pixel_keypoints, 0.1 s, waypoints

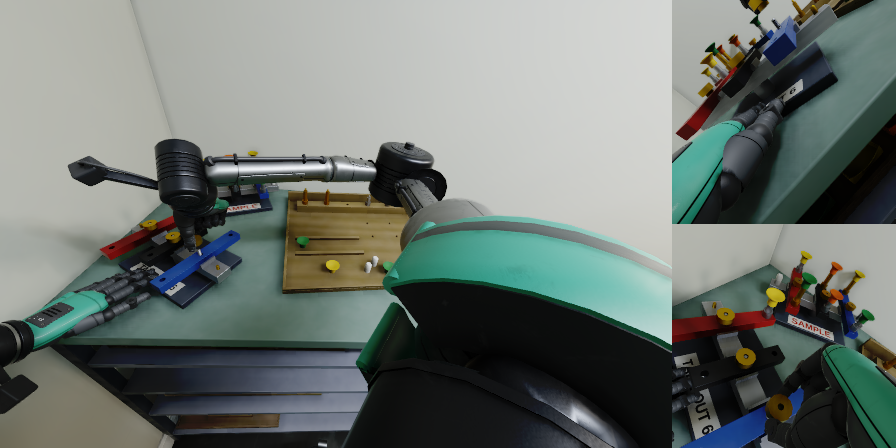R -285 31 451, -30 80 52, -23 -59 77, 11, tips 16 29 124, 16 65 125, 6 45 63, -10 43 56, -22 42 51. L -433 201 451, -5 58 82, -29 77 -56, 30, tips 55 -104 74, 27 -145 95, 4 -153 102, -18 -145 97, -40 -121 88. Base. Head -55 31. Camera 1303, 11 -80 -58

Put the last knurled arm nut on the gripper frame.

R357443502358526510360516492t500511496i501489498m500500500r500500500l501499501 L232622507277665506295632500t500500500i500500500m500506506r500501501l499498497 B500500500 E501500
